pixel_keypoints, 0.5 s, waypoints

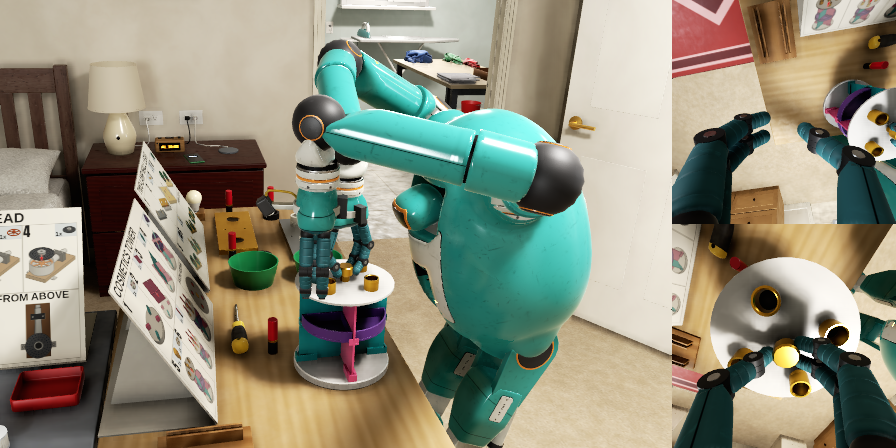R 16 81 1198, -2 93 36, 75 -23 62, 20, tips 0 -18 145, 12 19 146, -12 18 146. L -31 83 940, -4 93 38, 1 -38 93, 29, tips 0 24 146, 12 -23 147, -12 -23 147. Base. Camera 1524, 3 -93 -37

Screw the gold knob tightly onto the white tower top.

R510473502503562516514566488t500527487i500478491m500479491 L480468500t500500500i500500500m500500500
